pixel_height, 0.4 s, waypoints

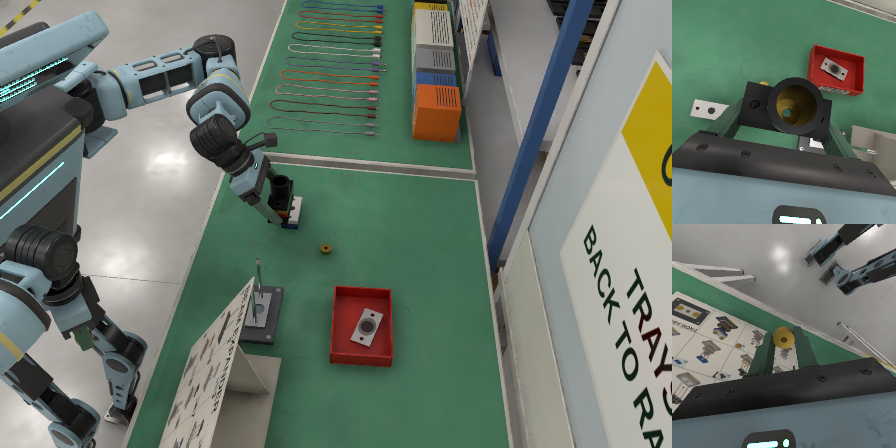R -395 815 532, 0 100 -1, -57 0 82, 27. L -90 837 894, 61 79 -6, -9 -1 -100, 92. Base. Camera 1041, 3 71 71, 100 -4 0

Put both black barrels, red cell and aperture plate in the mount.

R082334226500500500495 L251258193500500499488 B500500500
